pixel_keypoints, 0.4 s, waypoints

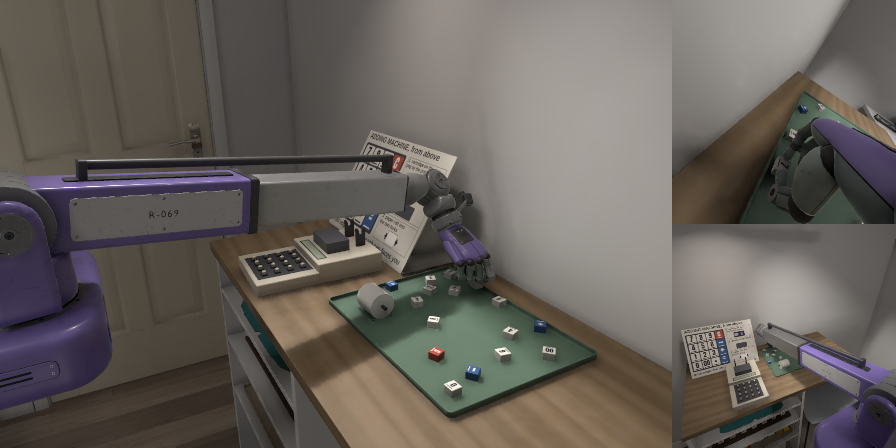R 303 129 1172, 17 90 41, 45 30 -84, 0, tips 18 32 104, 18 62 105, 6 33 80, -8 29 72, -17 31 63. Base. Camera 558, -4 -94 -34

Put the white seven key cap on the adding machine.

R624467486625540488632545489t500504498i501494497m500499494r500498494l501500496
